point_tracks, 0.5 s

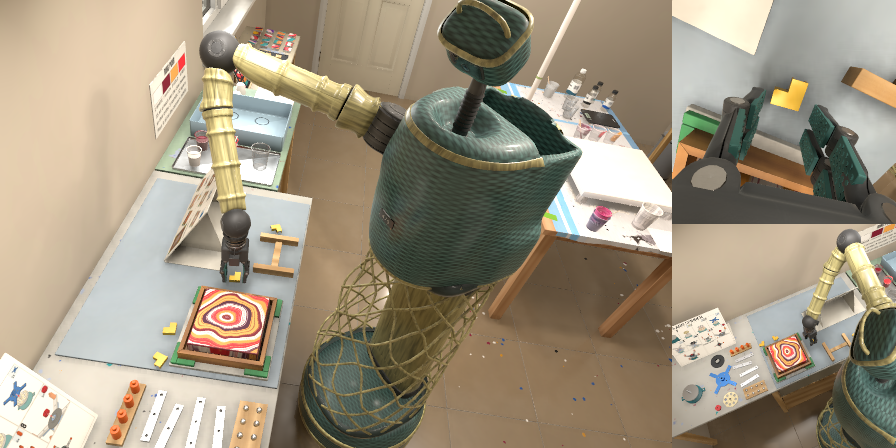R -330 162 1524, -16 71 68, 98 6 16, 50. Base. Camera 2067, 16 -71 -68
0: (234.3, 247.7, 1.442)
1: (222.8, 272.2, 1.518)
2: (244.8, 273.1, 1.530)
base: (0.000, 0.000, 0.000)

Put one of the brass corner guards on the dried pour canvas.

0: (234.1, 253.1, 1.459)
1: (222.7, 277.0, 1.535)
2: (244.5, 277.9, 1.547)
